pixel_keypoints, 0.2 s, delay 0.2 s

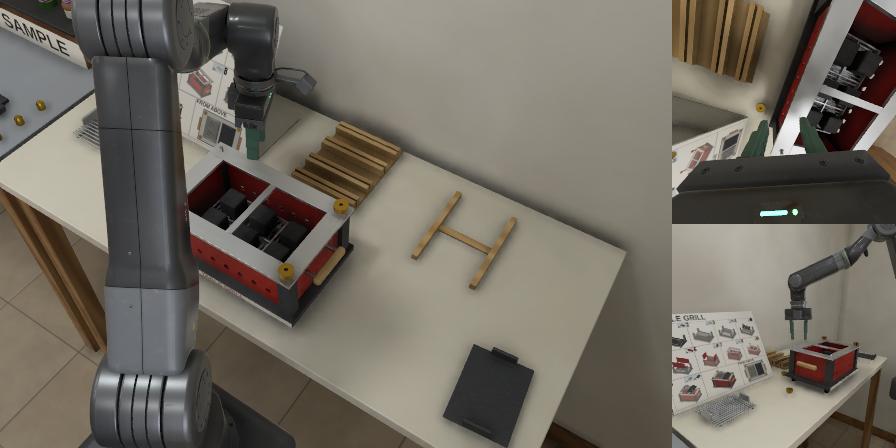R -142 -143 1152, -8 70 71, -12 70 -70, 44. Base. Camera 984, 2 -63 -78

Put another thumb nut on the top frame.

R416288544408357535426384545 B500500500
